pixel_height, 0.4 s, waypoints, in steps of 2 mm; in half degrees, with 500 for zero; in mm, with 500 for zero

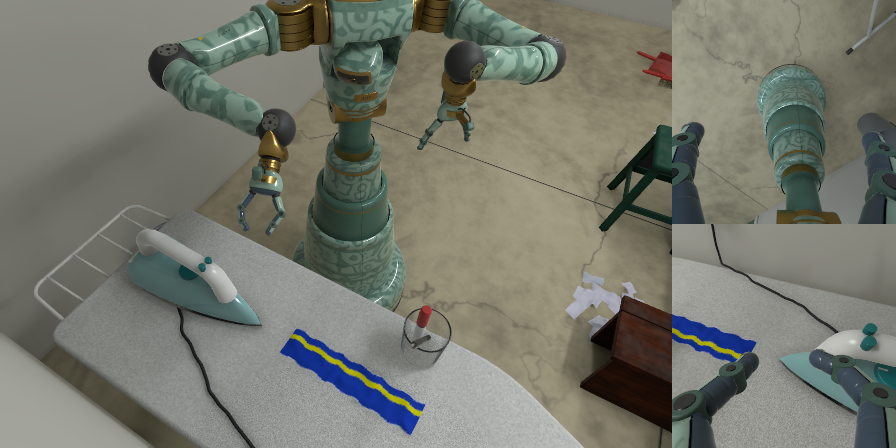R -127 576 455, -17 55 -82, -99 -5 16, 27, tips 0 -19 97, 0 19 96. L 218 574 672, 0 100 0, -97 0 -26, 83, tips 0 50 96, 0 -49 97. Camera 1653, 0 78 63, 100 -1 0

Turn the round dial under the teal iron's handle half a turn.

R194232500508555503501t500500500i500500500 L443141540500500500500
